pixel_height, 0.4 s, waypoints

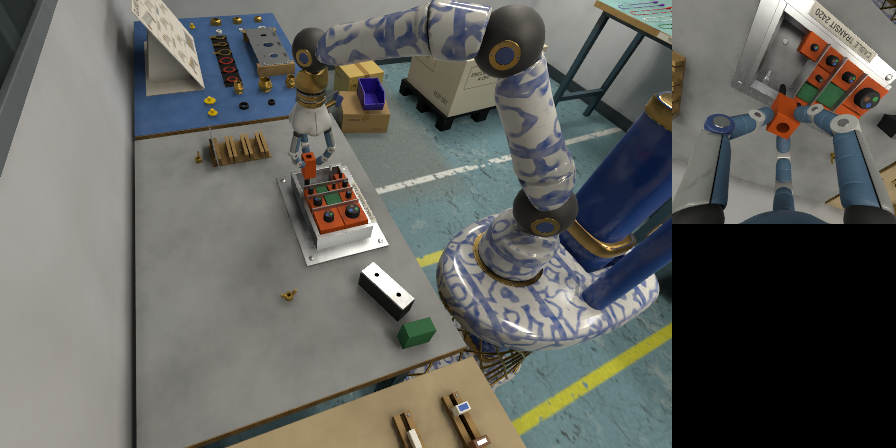R -26 553 663, -1 100 0, 34 0 -94, 29, tips 0 -22 146, 19 10 146, -21 11 146. Base. Camera 705, 5 77 64, 100 -7 0

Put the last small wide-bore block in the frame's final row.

R308158149500500500485t500504498i492496497m508497497 B500500500
